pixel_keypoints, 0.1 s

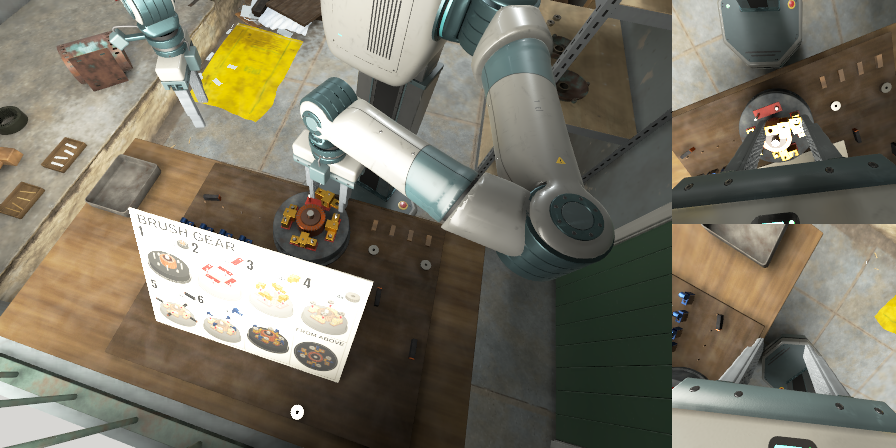R -338 -285 780, -3 43 90, -9 -90 42, 72. L -16 -57 699, -3 44 90, 87 45 -19, 62. Base. Camera 746, 3 -43 -90

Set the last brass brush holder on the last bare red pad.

R345266501363350500366309501 L480400533496455534466443522
